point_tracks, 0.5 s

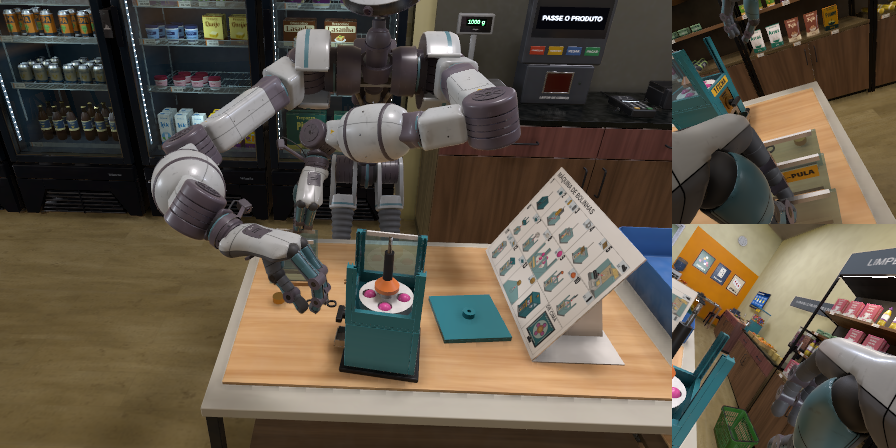R -47 129 827, 46 87 17, 71 -26 -65, 20, tips 22 38 153, 34 78 154, 9 79 154. L -101 16 1287, -26 86 43, -17 -48 86, 0, tips 21 -48 153, 25 -67 155, 9 -54 82. Base. Camera 764, 1 -87 -50
0: (272.9, 237.8, 0.807)
1: (299.4, 301.0, 0.840)
2: (315.5, 297.4, 0.814)
3: (0.022, 0.038, 0.153)
4: (0.034, 0.078, 0.154)
5: (0.009, 0.079, 0.154)
10: (307.1, 188.2, 1.236)
11: (296.2, 227.2, 1.296)
12: (296.9, 230.9, 1.279)
13: (0.021, -0.048, 0.153)
14: (0.025, -0.067, 0.155)
15: (0.009, -0.054, 0.082)
base: (0.000, 0.000, 0.000)

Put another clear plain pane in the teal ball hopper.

0: (272.9, 237.7, 0.807)
1: (299.4, 300.9, 0.840)
2: (315.5, 297.2, 0.814)
10: (306.9, 173.3, 1.214)
11: (295.8, 213.6, 1.274)
12: (296.5, 217.2, 1.257)
13: (0.022, -0.061, 0.148)
14: (0.027, -0.055, 0.150)
15: (0.009, -0.056, 0.078)
